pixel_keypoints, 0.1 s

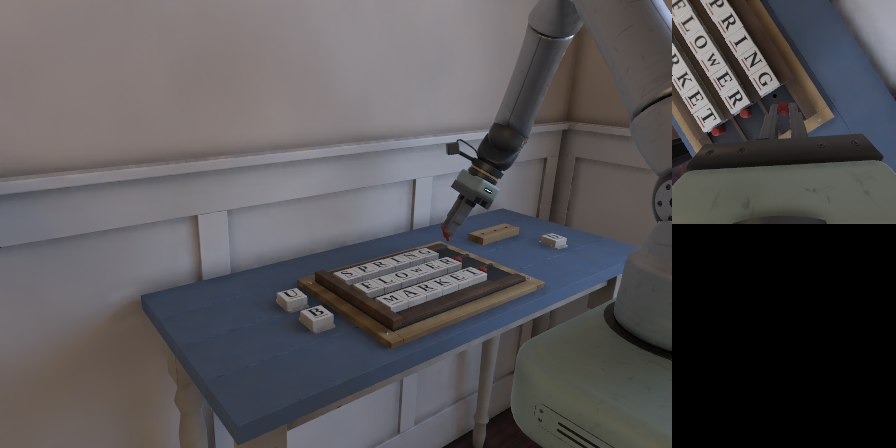R 242 7 1062, -49 85 21, -13 -30 94, 14. Base. Camera 1212, 1 -95 -31

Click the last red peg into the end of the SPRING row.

R638439518607509498602505484 B500500500
